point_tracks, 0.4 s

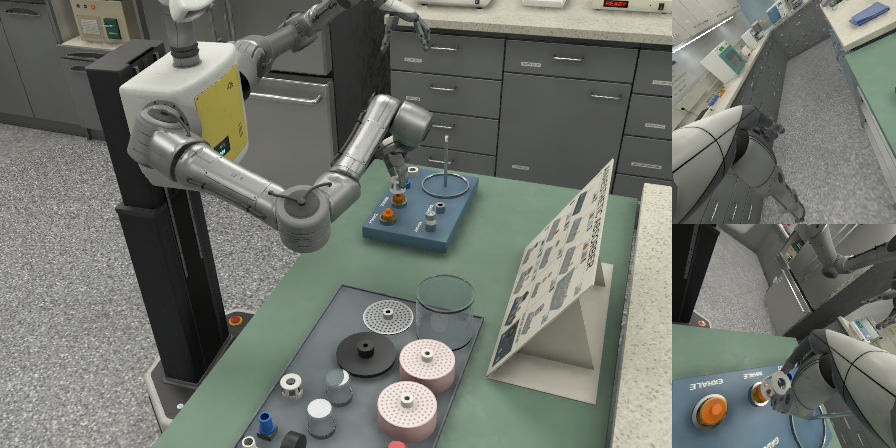R 151 -112 1638, 20 76 62, -35 -54 76, 19, tips 15 27 134, 17 76 135, 7 49 68, -11 47 60. L 198 -512 1938, 6 83 56, -100 8 -1, 104, tips 9 10 133, 25 -112 135, 7 -113 135, -11 -113 131. Base. Camera 954, -7 -82 -56
0: (389.6, 136.3, 1.563)
1: (400.1, 181.3, 1.623)
2: (393.3, 173.5, 1.653)
3: (0.015, 0.027, 0.134)
4: (0.017, 0.076, 0.135)
5: (0.007, 0.049, 0.068)
6: (-0.011, 0.047, 0.060)
10: (403.1, 4.7, 1.871)
11: (381.9, 48.1, 1.938)
12: (424.4, 44.9, 1.939)
13: (0.009, 0.010, 0.133)
14: (0.025, -0.112, 0.135)
15: (0.007, -0.113, 0.135)
16: (-0.011, -0.113, 0.131)
base: (0.000, 0.000, 0.000)

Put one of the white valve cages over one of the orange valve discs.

0: (390.5, 140.2, 1.567)
1: (399.6, 183.3, 1.633)
2: (395.5, 178.6, 1.651)
3: (0.016, 0.038, 0.132)
4: (0.018, 0.066, 0.133)
5: (0.007, 0.048, 0.068)
10: (403.1, 4.7, 1.871)
11: (382.0, 48.1, 1.938)
12: (424.4, 44.9, 1.939)
